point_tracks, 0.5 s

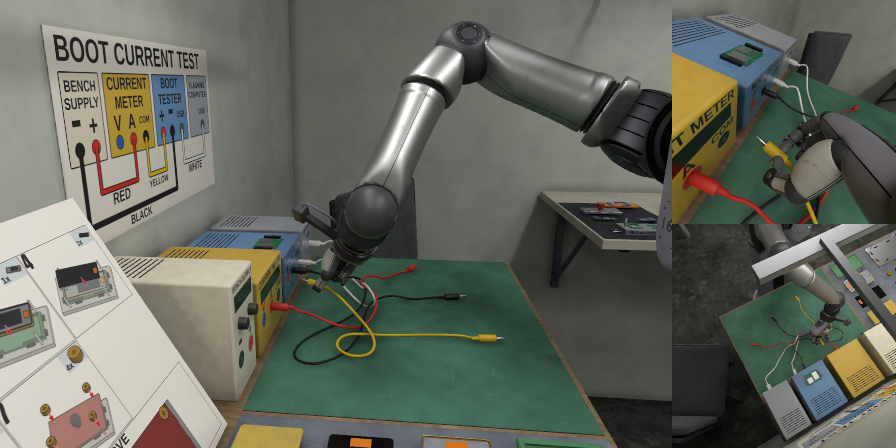R -28 105 834, -49 83 27, 23 -18 96, 1, tips 16 29 90, 16 46 91, 5 38 53, -9 36 46. Base. Camera 1200, -1 -96 -26
0: (354.9, 226.6, 0.801)
1: (316.0, 290.6, 0.824)
2: (319.3, 286.7, 0.844)
3: (0.016, 0.029, 0.090)
4: (0.016, 0.046, 0.091)
5: (0.005, 0.038, 0.053)
6: (-0.009, 0.036, 0.046)
base: (0.000, 0.000, 0.000)

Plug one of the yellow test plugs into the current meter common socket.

0: (339.7, 238.0, 0.808)
1: (303.4, 301.0, 0.835)
2: (306.1, 296.1, 0.854)
3: (0.017, 0.040, 0.084)
4: (0.019, 0.034, 0.084)
5: (0.005, 0.038, 0.052)
6: (-0.009, 0.037, 0.046)
